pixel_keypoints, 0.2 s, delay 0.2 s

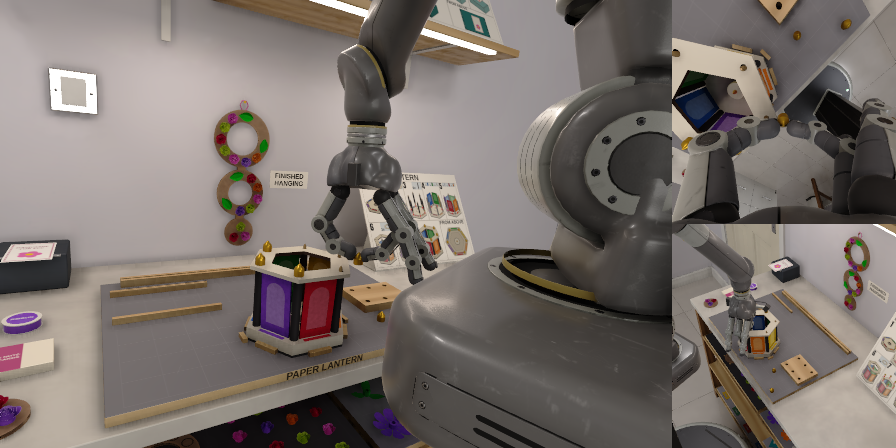R 36 54 617, -5 98 21, 94 11 -31, 7, tips 0 -17 158, 30 108 170, 0 13 160, -30 95 176. Base. Camera 351, 10 -97 -21

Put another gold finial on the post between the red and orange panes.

R510436505500546502512549506t500504498i500500500m500494497r500500500 B500500500
